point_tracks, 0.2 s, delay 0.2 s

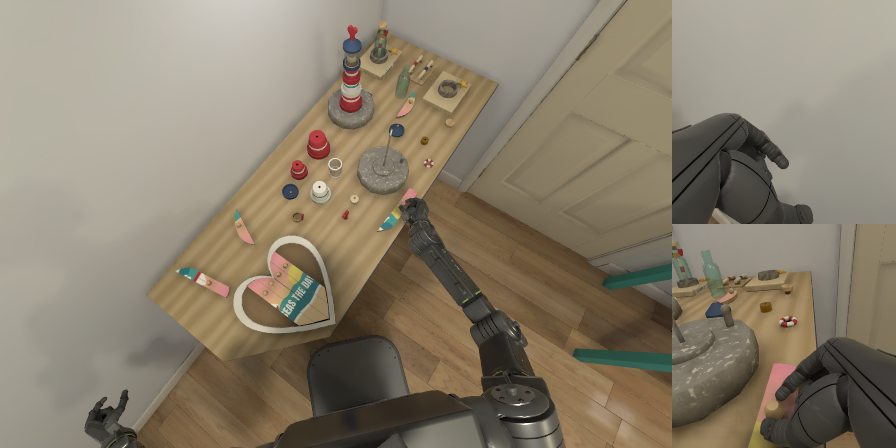R 234 -67 1027, -47 -26 84, 74 -64 22, 10, tips 12 23 104, 13 55 106, 5 37 63, -8 34 55, -18 33 50. L -550 430 746, -22 -46 86, 95 -30 8, 24, tips 12 -14 105, 12 -64 105, 5 -37 62, -8 -34 56, -18 -33 50. Base. Camera 1792, -3 -35 -94
0: (430.0, 211.2, 0.926)
1: (400.9, 206.0, 1.023)
2: (406.9, 200.5, 1.030)
3: (0.012, 0.023, 0.104)
4: (0.013, 0.055, 0.106)
5: (0.005, 0.037, 0.063)
6: (-0.008, 0.034, 0.055)
7: (-0.018, 0.033, 0.050)
10: (88.7, 450.8, 0.642)
11: (121.3, 394.0, 0.748)
12: (103.4, 400.1, 0.744)
13: (0.012, -0.014, 0.105)
14: (0.012, -0.064, 0.105)
15: (0.005, -0.037, 0.062)
16: (-0.008, -0.034, 0.056)
17: (-0.018, -0.033, 0.050)
base: (0.000, 0.000, 0.000)

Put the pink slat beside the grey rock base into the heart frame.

0: (429.3, 211.5, 0.929)
1: (401.4, 205.4, 1.028)
2: (405.4, 201.7, 1.033)
3: (0.013, 0.029, 0.105)
4: (0.014, 0.047, 0.106)
6: (-0.009, 0.034, 0.056)
7: (-0.017, 0.033, 0.050)
10: (88.6, 451.1, 0.642)
11: (121.2, 394.2, 0.747)
12: (103.4, 400.3, 0.744)
16: (-0.008, -0.033, 0.056)
17: (-0.017, -0.033, 0.050)
